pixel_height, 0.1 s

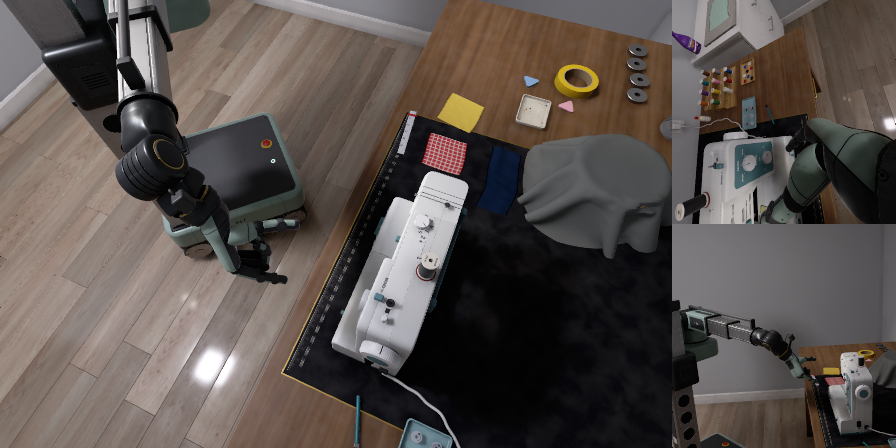R -97 603 272, 93 36 8, -25 77 -58, 60, tips 15 -4 125, 15 98 126, 7 44 74, -10 41 66. Camera 899, -2 88 47, 100 3 0

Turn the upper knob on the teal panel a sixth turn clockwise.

done
